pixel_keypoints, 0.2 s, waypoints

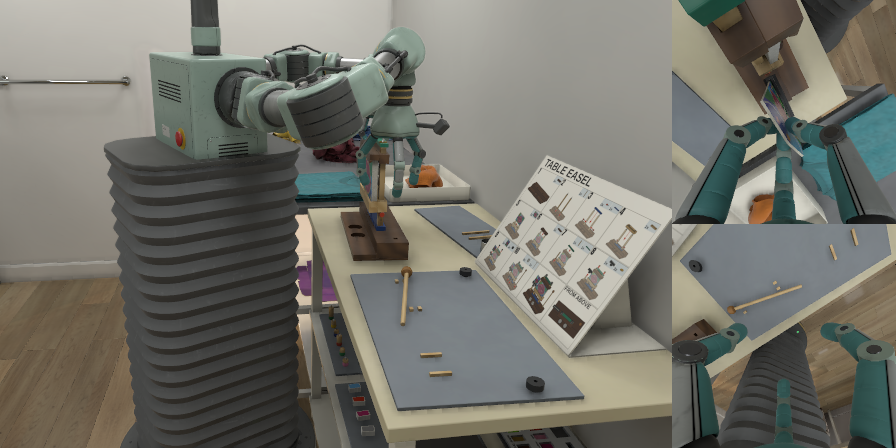R 108 -81 1109, -2 94 33, -83 17 -53, 93, tips 0 -54 147, 47 27 147, -47 27 147. L 112 -224 1711, -17 97 16, -98 -14 -16, 2, tips 0 10 147, 8 -5 146, -7 -4 146. Base. Camera 571, 2 -94 -33

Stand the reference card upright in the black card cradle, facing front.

R558343500577429502530442499t500500500i499500500m500500500 L540327498533387501537388500t500496498i498503499m502504498 B500500500
